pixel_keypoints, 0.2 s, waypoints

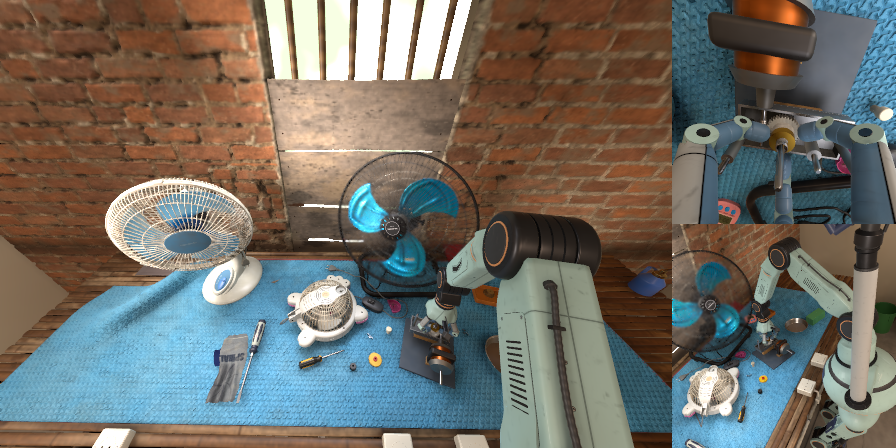R 346 367 792, 4 81 59, -74 -37 56, 34, tips 0 -25 132, 22 12 133, -22 12 132. Base. Camera 1569, 0 -80 -60

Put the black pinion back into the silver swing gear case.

R605621493t500500500i500500500m500500500
